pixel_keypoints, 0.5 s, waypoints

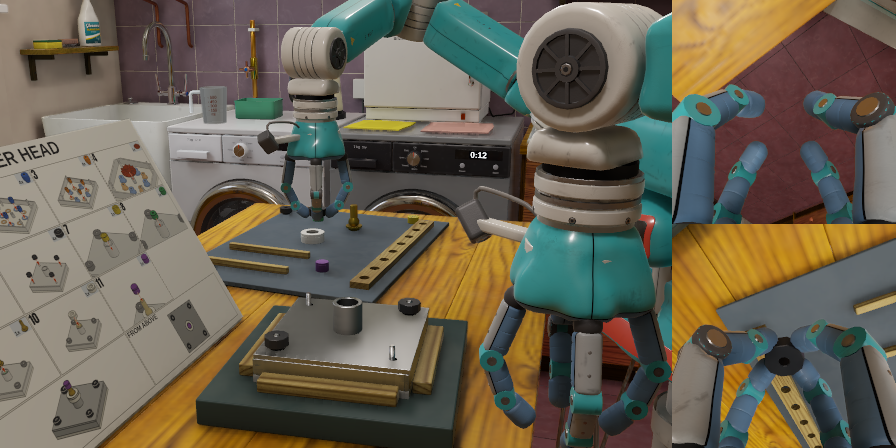R -27 -20 1000, 1 96 27, -2 -27 96, 18, tips 0 -15 122, 15 0 122, 0 16 122, -16 0 122. L 146 119 451, 1 96 27, 16 -27 95, 39, tips 0 26 123, 26 0 123, 0 -26 123, -26 0 123. Base. Camera 383, -1 -96 -27

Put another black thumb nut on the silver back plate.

R518383295520541308514532297t500515491i478500487m500477486r523500486 L745506500721742504736820495i500500500m500500500r500500500 B500500500
